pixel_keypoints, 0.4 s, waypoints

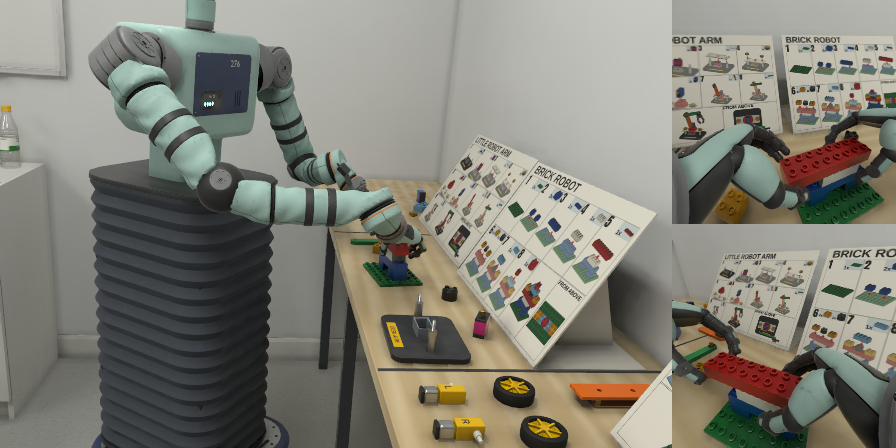R 132 60 1273, -21 55 81, 97 0 25, 48, tips 13 9 105, 18 69 106, 4 70 105. L 111 15 1353, 12 89 -43, -97 1 -25, 44, tips 13 -11 105, 18 -67 105, 3 -68 105. Base. Camera 464, 7 -96 -28

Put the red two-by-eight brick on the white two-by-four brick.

R577496500547542501574541499t500504500i500496500m500496500 L539441500536509500558508499t500494500i500504500m500504500 B500500500
